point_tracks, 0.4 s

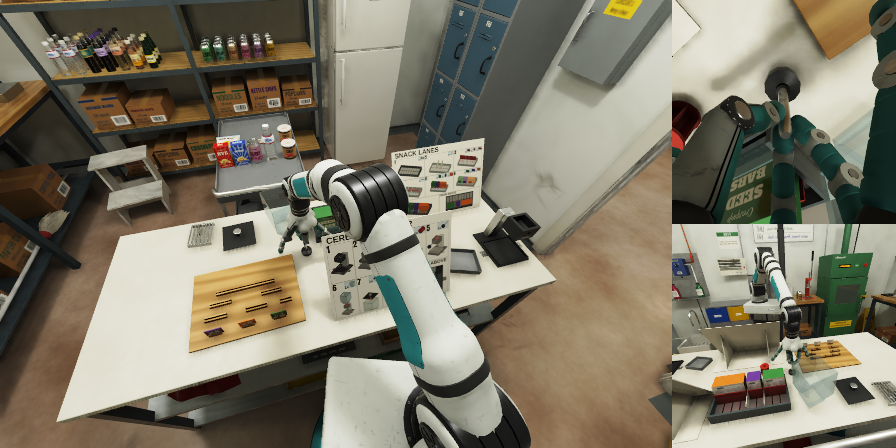R -116 54 955, 0 65 76, -27 -73 63, 5, tips 0 -12 147, 91 -29 144, 7 8 148, -6 7 146, -99 -32 140. Base. Camera 854, 0 -65 -76
0: (300.3, 215.7, 0.865)
1: (304.2, 240.4, 0.947)
2: (302.8, 235.1, 0.963)
3: (0.000, -0.012, 0.147)
4: (0.091, -0.029, 0.144)
5: (0.007, 0.008, 0.148)
6: (-0.006, 0.007, 0.146)
7: (-0.099, -0.032, 0.140)
base: (0.000, 0.000, 0.000)

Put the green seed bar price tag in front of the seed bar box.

0: (300.3, 217.0, 0.873)
1: (304.0, 240.8, 0.957)
2: (303.0, 236.6, 0.970)
3: (0.000, -0.003, 0.142)
4: (0.089, -0.029, 0.145)
5: (0.003, 0.000, 0.143)
6: (-0.002, 0.002, 0.143)
7: (-0.100, -0.033, 0.140)
